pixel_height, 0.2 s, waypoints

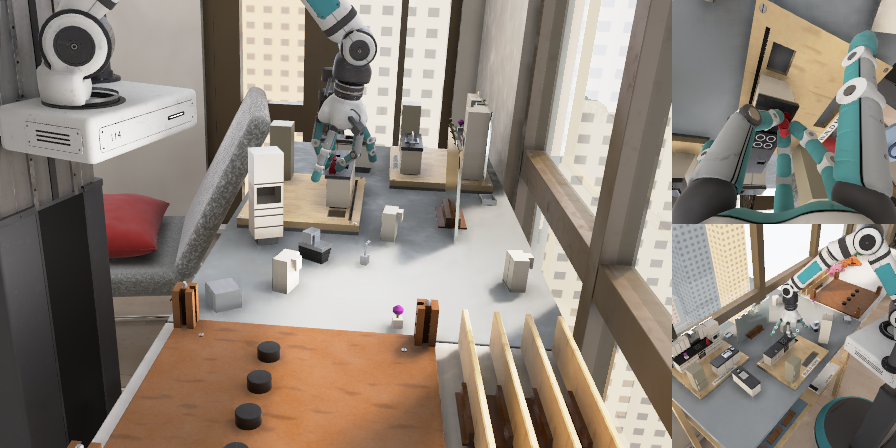R 11 411 1374, -15 98 12, -77 -19 61, 11, tips 0 -14 146, 100 -33 140, 8 11 147, -8 11 147, -97 -32 141. Base. Camera 518, 1 37 93, 100 -4 0

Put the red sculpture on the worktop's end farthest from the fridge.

R334162107498500499489t500504498i504499497m498497498r502497498l500500500 B500500500
